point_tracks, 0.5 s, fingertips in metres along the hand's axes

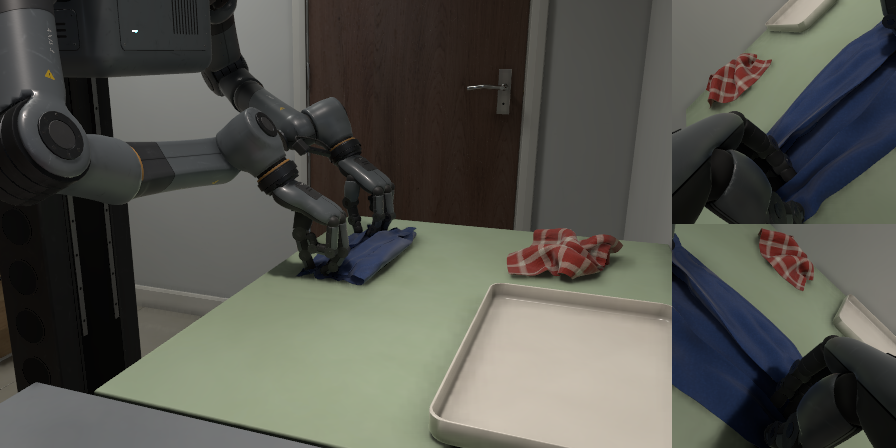R -24 61 989, -1 96 26, 97 7 -22, 12, tips 16 30 124, 25 61 125, 6 58 125, -13 40 67. L 58 8 1186, 0 97 26, -83 -15 54, 16, tips 16 -28 124, 25 -61 125, 6 -59 125, -13 -40 67. Base. Camera 333, 0 -97 -26
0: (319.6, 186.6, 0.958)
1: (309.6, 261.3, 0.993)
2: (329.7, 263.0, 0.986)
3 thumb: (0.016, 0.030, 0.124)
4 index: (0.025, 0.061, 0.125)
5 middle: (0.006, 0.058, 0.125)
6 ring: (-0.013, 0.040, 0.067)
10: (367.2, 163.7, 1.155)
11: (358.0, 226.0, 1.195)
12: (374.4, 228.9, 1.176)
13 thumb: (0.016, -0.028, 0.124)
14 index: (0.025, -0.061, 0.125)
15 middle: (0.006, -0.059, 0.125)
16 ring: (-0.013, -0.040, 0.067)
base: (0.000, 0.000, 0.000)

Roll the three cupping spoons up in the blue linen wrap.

0: (320.2, 190.2, 0.958)
1: (313.8, 265.2, 0.991)
2: (326.3, 266.2, 0.987)
3 thumb: (0.017, 0.041, 0.123)
4 index: (0.023, 0.050, 0.125)
5 middle: (0.006, 0.048, 0.125)
10: (367.7, 166.2, 1.156)
11: (361.9, 228.9, 1.193)
12: (371.1, 230.5, 1.182)
13 thumb: (0.016, -0.038, 0.124)
14 index: (0.023, -0.051, 0.125)
15 middle: (0.006, -0.050, 0.125)
16 ring: (-0.013, -0.040, 0.066)
